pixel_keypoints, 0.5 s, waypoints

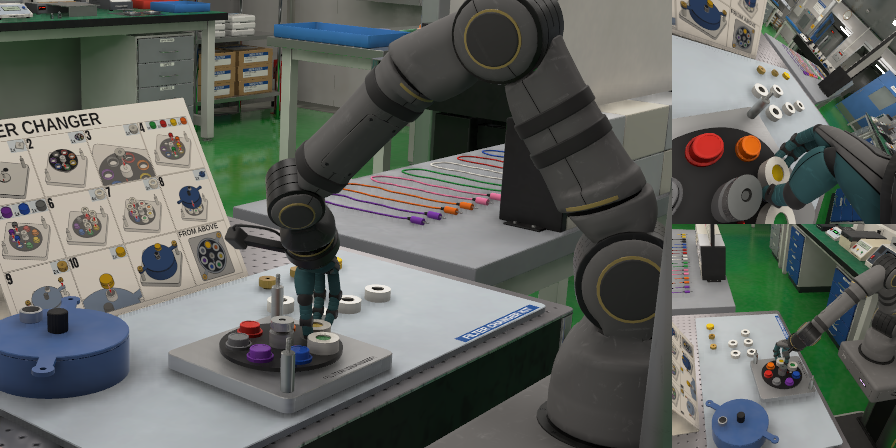R -25 123 1386, -4 97 26, 38 -22 90, 33, tips 12 15 105, 20 60 105, 4 60 105. Base. Camera 537, 4 -97 -26

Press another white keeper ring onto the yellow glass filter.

R483497499468649494489625503t500493499i500506500m501507500 B500500500
